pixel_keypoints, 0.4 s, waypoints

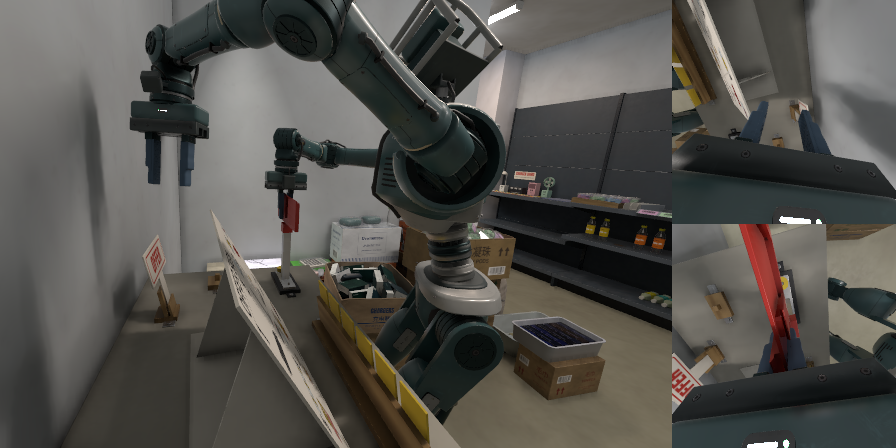R -147 -27 885, -6 98 19, 93 -1 37, 10. L -285 -78 528, -7 99 10, -100 -8 4, 44. Base. Camera 377, 7 -98 -20

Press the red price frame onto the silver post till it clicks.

R450421500439484495457484505 L336323501 B500500500
